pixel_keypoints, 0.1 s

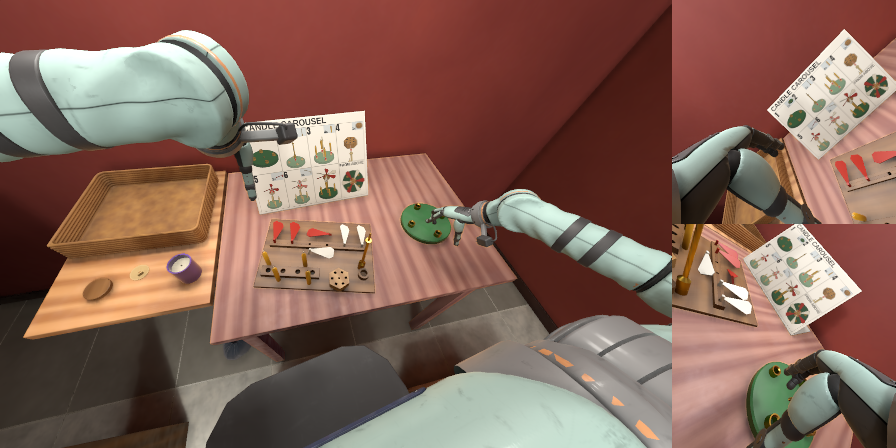R 306 19 646, -4 60 80, -59 -66 46, 78, tips 13 -10 103, 16 87 105, 3 72 104. L -155 -86 396, -4 60 80, 35 76 -56, 81, tips 13 10 103, 18 -89 104, 3 -90 105. Camera 605, 4 -60 -80

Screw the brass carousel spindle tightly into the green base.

R625466500616523506593495494t500500500i497502499m502464463 L388323500416455500408401500
